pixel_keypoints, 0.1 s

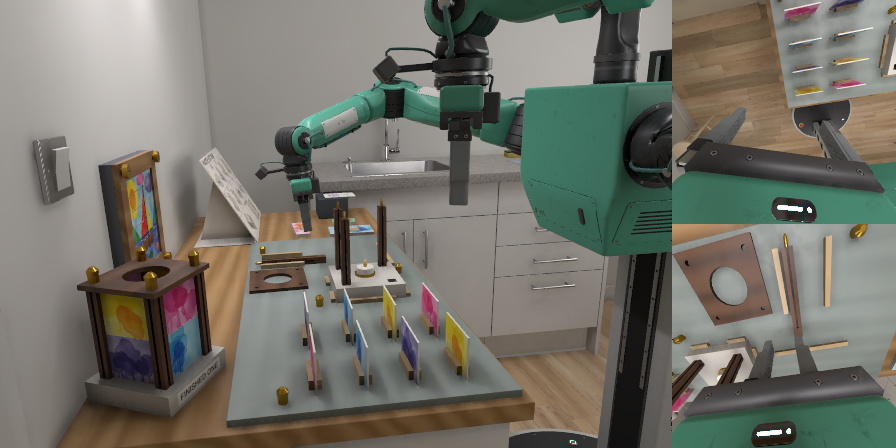R -73 2 1223, 14 96 25, -12 -24 96, 31. L 154 -48 618, 3 97 25, 22 -25 94, 110. Base. Camera 1225, -3 -97 -25

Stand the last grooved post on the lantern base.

R454445522467516523466508522 L623295500 B500500500
